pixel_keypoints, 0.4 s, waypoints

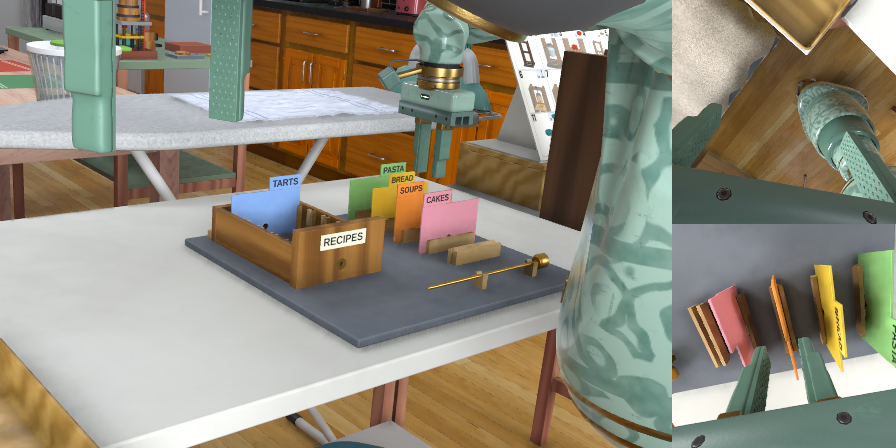R 140 -86 1287, -7 95 29, -62 -27 74, 28. L -94 -62 476, -7 95 29, 43 -23 87, 110. Base. Camera 407, 7 -95 -29

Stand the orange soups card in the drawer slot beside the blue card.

R595360515597480517578469513 L336080500
